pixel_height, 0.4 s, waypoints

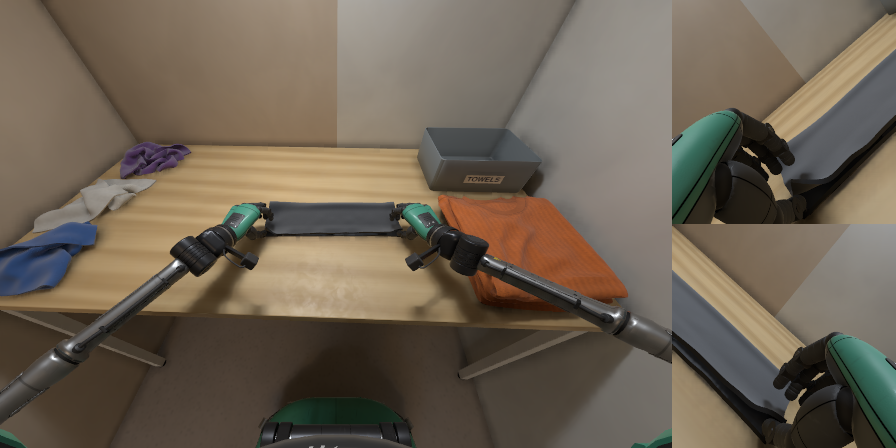R 175 467 428, -19 84 51, -31 -55 78, 28, tips 15 25 124, 21 70 126, 4 66 125, -12 66 122, -28 70 110. L -199 467 429, 17 84 52, -27 55 -79, 29, tips 15 -25 124, 21 -69 126, 4 -68 125, -13 -66 122, -29 -69 110. Base. Head 0 40. Camera 496, 0 73 68, 100 0 0

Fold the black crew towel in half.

R398225033500500500503t500498500i499500499m500504500r500505500l500502500 L263225032500500500502t500501500i499500499m500499500r500497500l501497499 B500500500 E500500
